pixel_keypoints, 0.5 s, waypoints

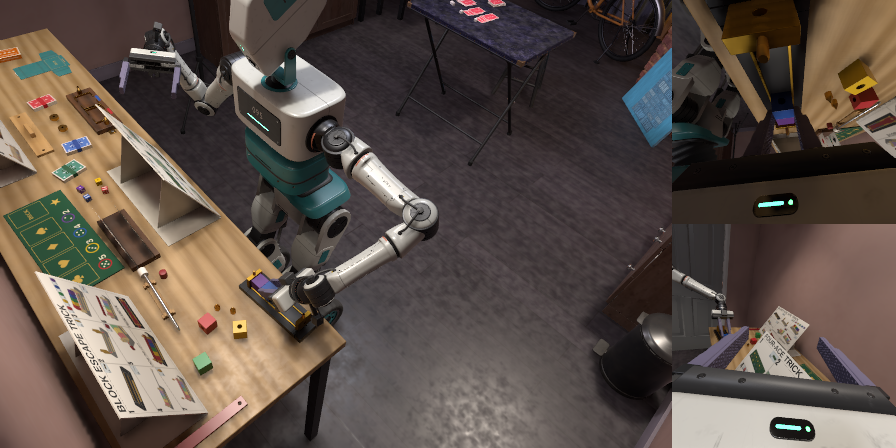R -541 -384 1351, 12 81 -58, -97 -3 -25, 128. L -189 180 1320, -58 8 81, -66 53 -53, 35. Base. Camera 1192, 8 -65 -76

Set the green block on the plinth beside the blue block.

R317263501 L455594495424603492442582497 B500500500
